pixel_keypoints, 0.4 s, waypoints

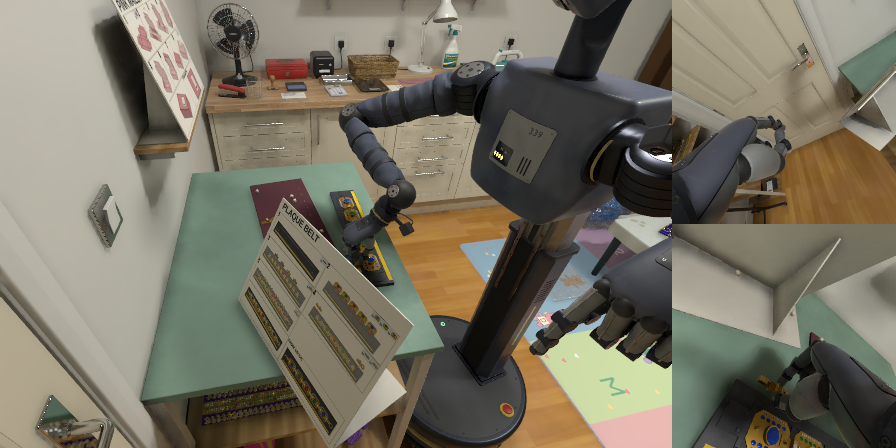R 56 100 945, -3 78 62, -98 11 -17, 2, tips 15 34 124, 16 58 126, 7 45 63, -10 42 56, -22 42 51. L 266 117 355, -3 79 62, 93 -21 31, 0, tips 33 -78 94, 28 -110 122, 5 -40 64, -10 -38 59, -22 -37 55. Base. Camera 718, 3 -78 -62

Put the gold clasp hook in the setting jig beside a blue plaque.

R532504502530555501525555502t501512496i502488496m500499500r500500500l500500500 L829540501t500500500i500501500m500500500r500500500l500500501 B500500500
